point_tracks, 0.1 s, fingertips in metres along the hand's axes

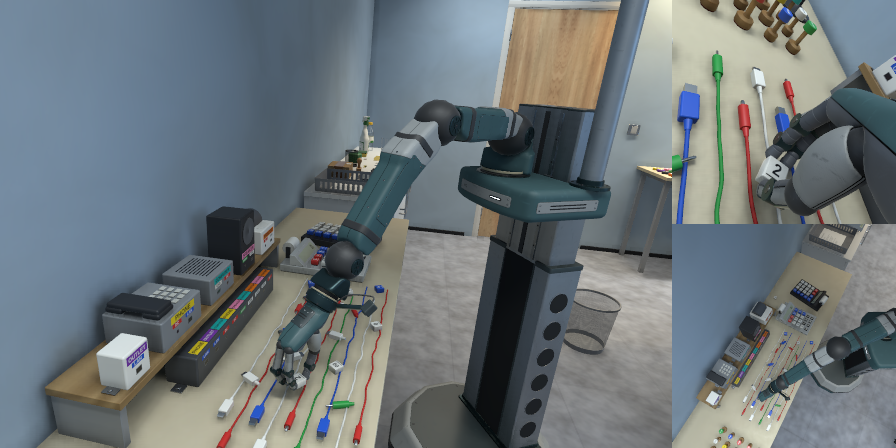R -73 289 797, -6 96 28, -76 14 -64, 19, tips 15 28 124, 24 61 126, 6 62 125. Base. Camera 1373, 5 -95 -32
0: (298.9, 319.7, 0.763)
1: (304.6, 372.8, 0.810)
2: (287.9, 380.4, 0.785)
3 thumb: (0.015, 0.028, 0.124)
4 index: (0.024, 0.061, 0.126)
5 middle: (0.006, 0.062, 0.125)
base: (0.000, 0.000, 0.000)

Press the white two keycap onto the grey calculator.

0: (307.3, 291.4, 0.800)
1: (308.8, 345.4, 0.840)
2: (298.9, 349.0, 0.826)
3 thumb: (0.016, 0.039, 0.122)
4 index: (0.023, 0.055, 0.124)
5 middle: (0.006, 0.058, 0.123)
